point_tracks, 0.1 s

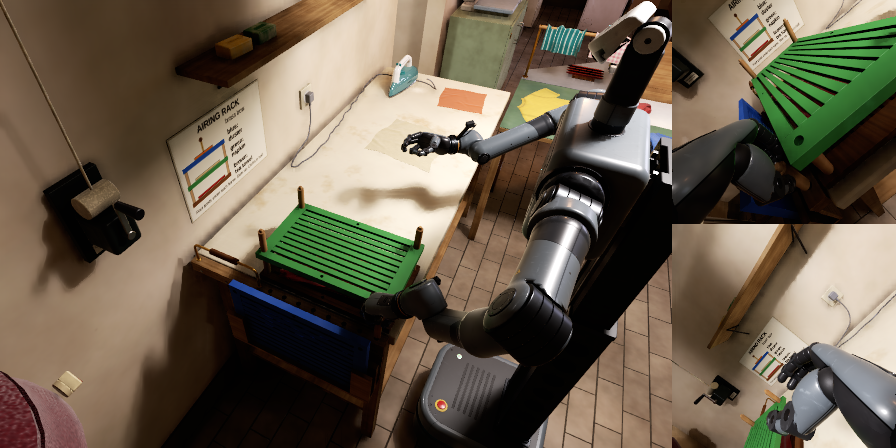R 251 -241 1376, -69 49 -53, -72 -48 50, 40, tips 17 18 123, 26 75 124, 6 75 125, -13 40 66. L 114 255 1116, 0 72 69, 86 35 -37, 11, tips 16 -33 123, 25 -61 125, 6 -60 124, -14 -43 56. Base. Camera 1885, 0 -72 -69
0: (433.6, 134.4, 1.440)
1: (420.2, 152.3, 1.361)
2: (405.1, 145.0, 1.391)
3: (0.017, 0.018, 0.123)
4: (0.026, 0.075, 0.124)
5: (0.006, 0.075, 0.125)
6: (-0.013, 0.040, 0.066)
10: (382.1, 292.1, 1.033)
11: (383.7, 322.7, 1.110)
12: (373.2, 317.6, 1.122)
13: (0.016, -0.033, 0.123)
14: (0.025, -0.061, 0.125)
15: (0.006, -0.060, 0.124)
16: (-0.014, -0.043, 0.056)
base: (0.000, 0.000, 0.000)

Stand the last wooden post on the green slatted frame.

0: (433.7, 134.4, 1.440)
1: (420.2, 152.3, 1.361)
2: (405.1, 145.0, 1.391)
4: (0.026, 0.074, 0.124)
10: (382.1, 291.4, 1.031)
11: (381.9, 321.2, 1.110)
12: (375.0, 317.9, 1.118)
13: (0.019, -0.054, 0.116)
14: (0.024, -0.049, 0.120)
15: (0.006, -0.051, 0.120)
16: (-0.013, -0.043, 0.056)
